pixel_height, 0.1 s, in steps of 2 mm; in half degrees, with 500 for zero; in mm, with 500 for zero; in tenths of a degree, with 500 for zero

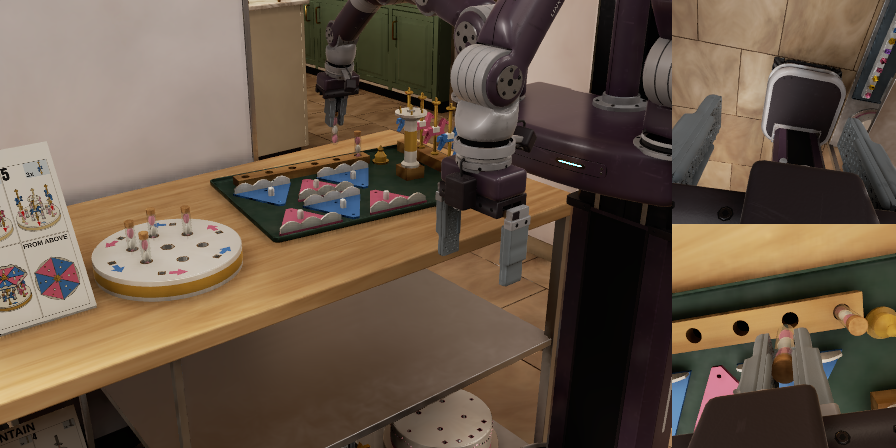R -16 538 1891, -11 98 18, 88 1 48, 17. L 165 423 860, 0 100 0, -58 0 81, 94. Base. Camera 1466, -1 40 92, 100 2 0

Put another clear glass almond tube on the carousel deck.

R327109482499493499492 L477257522 B500500500
